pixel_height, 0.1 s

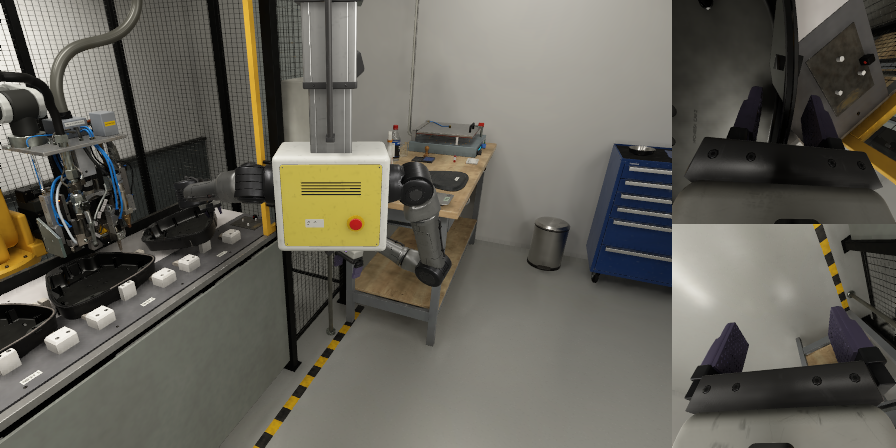R 37 825 1402, -14 99 0, -66 -10 75, 94. L -579 727 1771, 4 85 52, 93 -21 28, 47. Base. Camera 837, 0 41 91, 100 1 0

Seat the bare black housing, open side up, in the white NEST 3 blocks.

R346268011 L213210109500500501460 B500500500
